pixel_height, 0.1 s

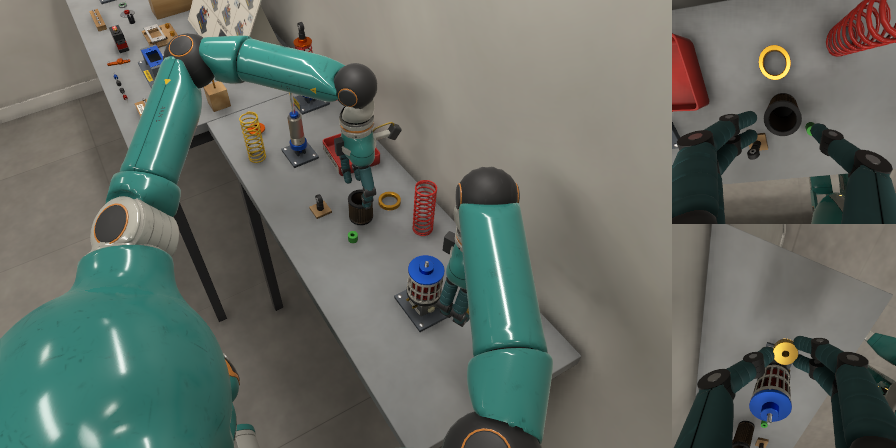R 151 708 456, 0 100 1, -64 0 -77, 19, tips 0 -18 145, 12 18 147, -12 17 146. L -2 741 749, 0 100 1, 30 1 -95, 59, tips 0 39 145, 12 -38 147, -12 -38 147. Base. Camera 826, -5 75 66, 100 7 0

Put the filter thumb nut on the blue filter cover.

R451274154499481499485t500509497i500492498m500494498 L359187085500500500501t500501500i500500500m500500500 B500500500
